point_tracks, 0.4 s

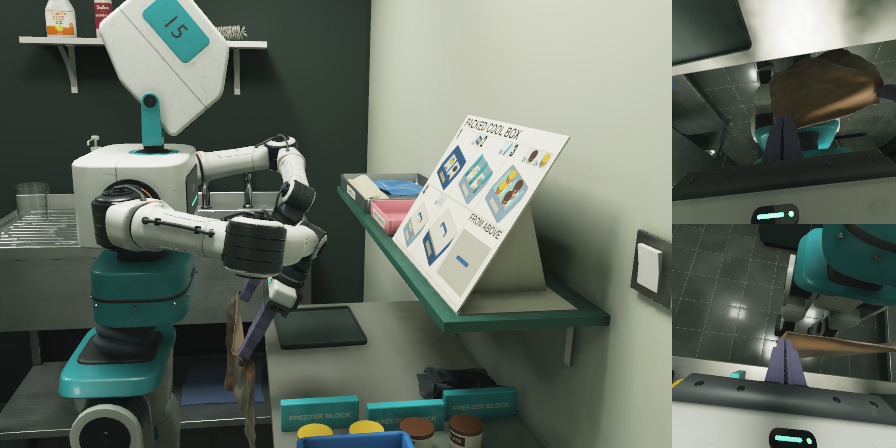R -180 253 1265, -49 86 15, -13 -25 96, 2. L -208 163 1455, -48 87 14, 14 23 -96, 2. Base. Camera 673, 1 -97 -24
0: (273.1, 299.2, 1.246)
1: (244.8, 352.3, 1.254)
2: (244.8, 347.4, 1.275)
10: (268.9, 248.8, 1.438)
11: (244.6, 295.4, 1.444)
12: (244.5, 292.2, 1.465)
base: (0.000, 0.000, 0.000)

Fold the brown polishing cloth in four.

0: (273.2, 315.2, 1.254)
1: (245.4, 368.0, 1.263)
2: (245.4, 363.4, 1.282)
10: (269.3, 263.4, 1.447)
11: (245.3, 309.5, 1.455)
12: (245.3, 306.4, 1.474)
